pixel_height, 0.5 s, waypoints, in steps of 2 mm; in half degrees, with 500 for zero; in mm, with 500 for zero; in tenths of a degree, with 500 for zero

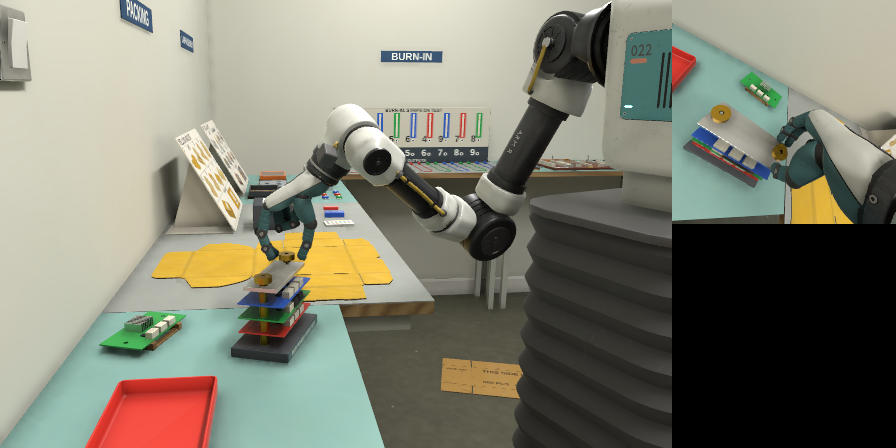R -79 258 921, 0 100 -1, -98 0 20, 34, tips 14 23 124, 24 72 125, 6 72 126, -10 41 60, -22 41 53. Base. Camera 1190, 0 22 97, 100 0 0

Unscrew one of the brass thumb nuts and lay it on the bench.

R286251466501591499501t501499500i499500500m500500500r500500505l501498505 B500500500
